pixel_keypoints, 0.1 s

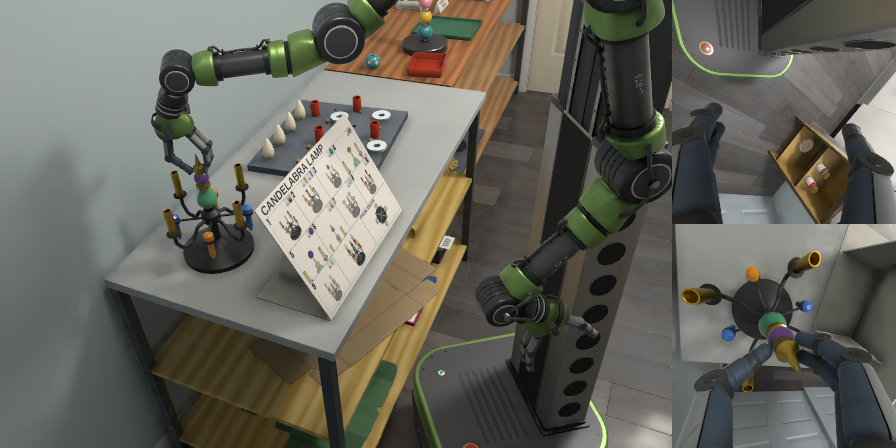R -324 -134 1445, 33 75 57, 94 -20 -27, 25, tips 0 -22 145, 12 20 146, -12 20 147. L 474 261 1316, 45 65 61, 88 -46 -16, 126, tips 0 75 145, 12 -74 147, -12 -74 147. Base. Camera 1810, -7 -78 -62

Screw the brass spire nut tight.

R337346504354414502368410499t500504500i500501500m500495500 L707635500 B500500500
